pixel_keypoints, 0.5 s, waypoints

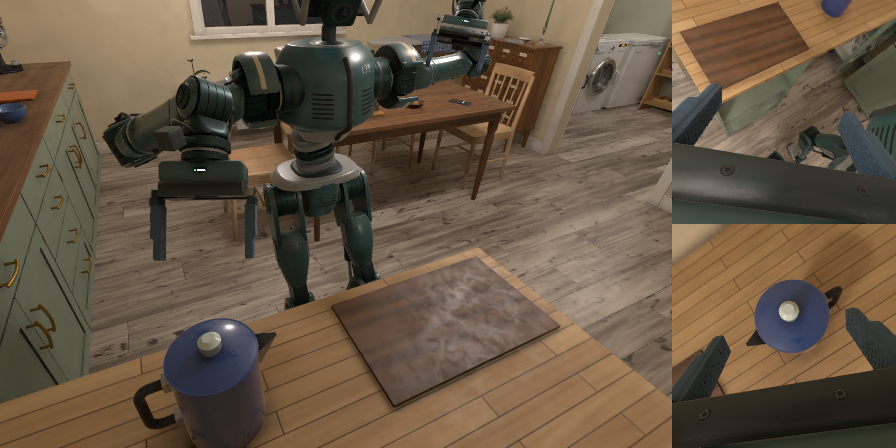R -179 37 514, 3 100 -8, -100 2 -7, 110. L 288 -390 921, -29 94 -19, -95 -26 18, 110. Base. Camera 637, 3 -82 -57

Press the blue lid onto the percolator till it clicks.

done
